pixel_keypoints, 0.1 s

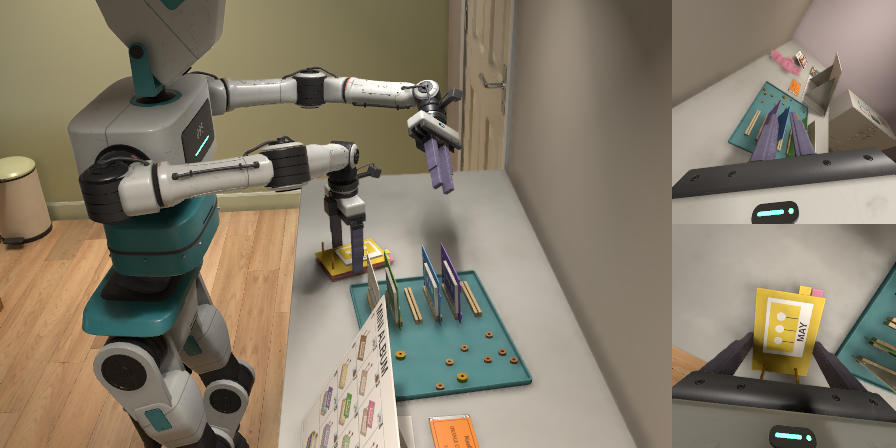R 27 74 1746, 5 87 49, 39 43 -81, 109. L 230 -85 1587, 6 83 -55, -74 -33 -58, 22. Base. Camera 1761, -6 -87 -49

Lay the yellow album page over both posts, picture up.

R508478500499524503522566497 L598376500599434500611445500 B500500500
